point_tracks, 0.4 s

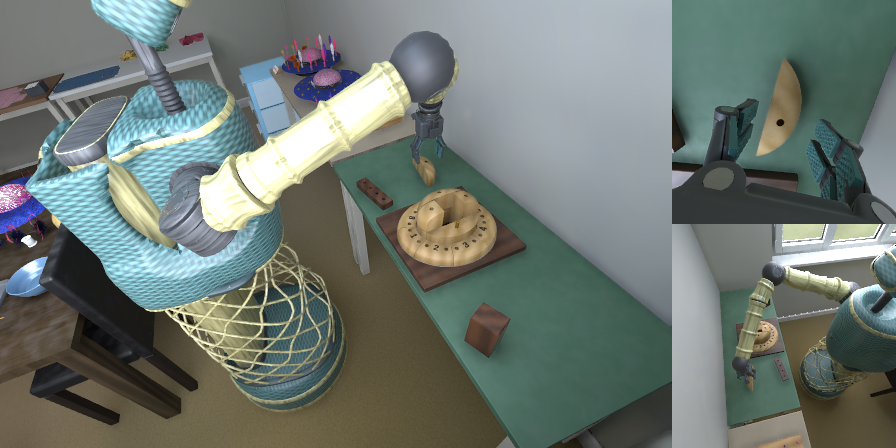R 333 -253 1192, 15 69 71, 97 -24 2, 74. Base. Camera 803, -15 -69 -71
0: (428.1, 123.5, 1.106)
1: (414.0, 156.3, 1.191)
2: (438.9, 150.2, 1.193)
base: (0.000, 0.000, 0.000)

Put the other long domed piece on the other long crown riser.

0: (427.0, 135.8, 1.140)
1: (413.4, 166.9, 1.224)
2: (437.6, 161.0, 1.226)
